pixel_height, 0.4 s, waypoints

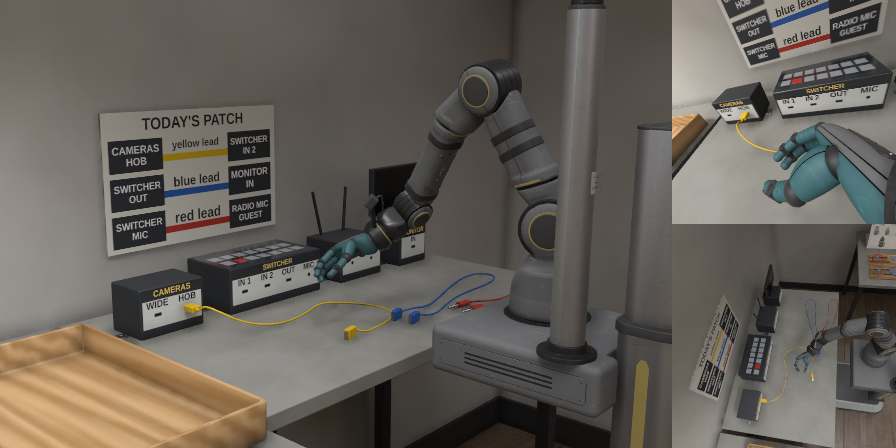R -20 407 1522, -53 53 -66, -61 29 74, 23, tips 12 22 104, 20 57 105, 5 57 105. Base. Camera 522, 0 20 98, 100 0 0

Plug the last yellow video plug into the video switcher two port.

R356289085540456505499t500500500 B500500500
